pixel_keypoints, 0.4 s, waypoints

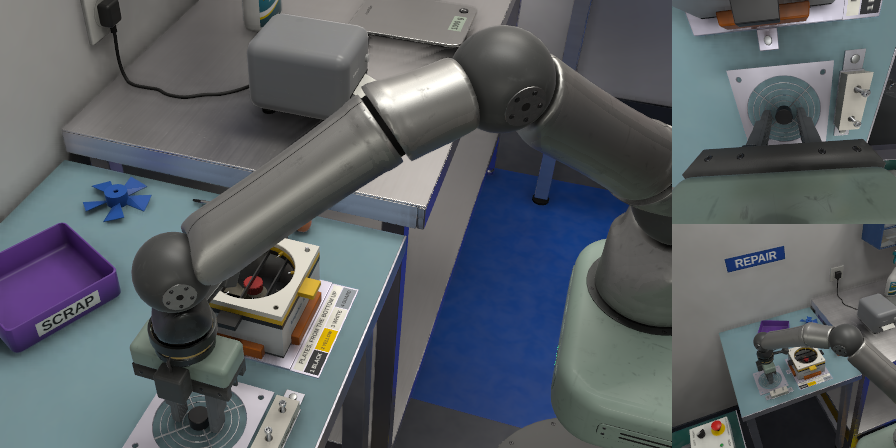R -157 216 933, 0 76 65, 95 21 -25, 36. Base. Camera 1586, 0 -76 -65

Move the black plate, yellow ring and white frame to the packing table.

R348658486340756487382774488 B500500500
